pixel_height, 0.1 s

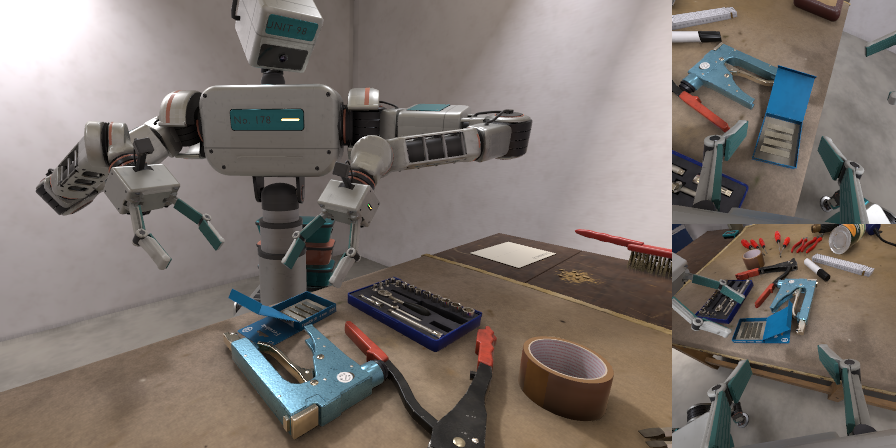R -249 183 558, 66 66 -35, -47 0 -88, 100. L -43 226 576, -46 73 -50, -77 -5 63, 105. Camera 306, 0 24 97, 100 0 0

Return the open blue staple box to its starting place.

R191249123 L313270076496504497500
